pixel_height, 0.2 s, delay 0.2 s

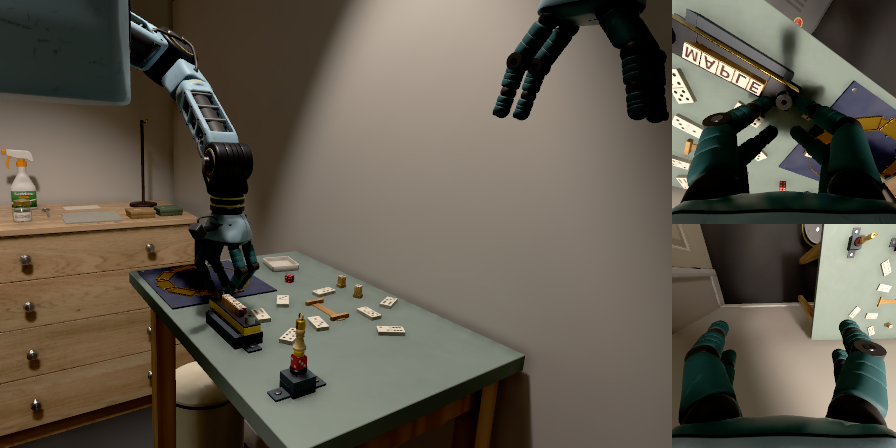R 228 -39 461, 0 100 0, -59 0 81, 112, tips 19 -66 131, 19 66 131, -19 66 131, -19 -66 131. L -181 282 794, 0 100 0, -91 0 40, 22, tips 18 19 131, 19 -19 131, -19 -15 130, -19 15 129. Base. Camera 343, 1 20 98, 100 -6 0

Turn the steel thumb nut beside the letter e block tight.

R572105381i500500500 L218276073500415500501t500501500i500500500m500496501r500505502 B500500500
